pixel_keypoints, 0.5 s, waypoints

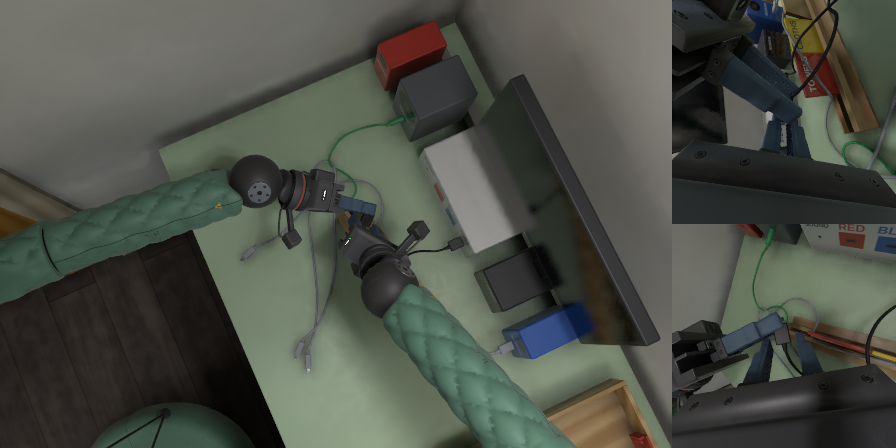R 49 4 1230, -15 -45 88, 82 44 37, 33. L 54 -27 1234, 90 21 39, -40 -3 92, 9. Base. Camera 2133, 2 -16 -99

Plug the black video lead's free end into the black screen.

R542553498 L468453499527476496532476503 B500500500
